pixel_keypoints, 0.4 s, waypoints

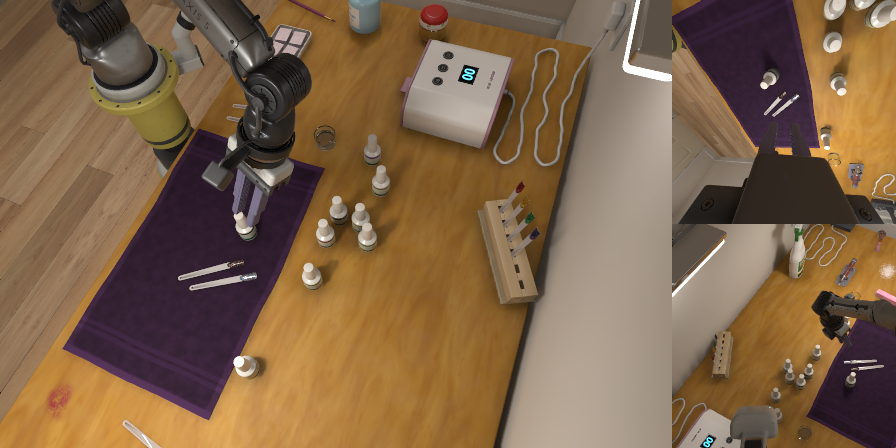R -133 -17 677, -30 54 79, 72 66 -18, 18. Camera 775, -7 -44 -89

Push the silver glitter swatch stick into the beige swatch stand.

R413474577391519567398551558
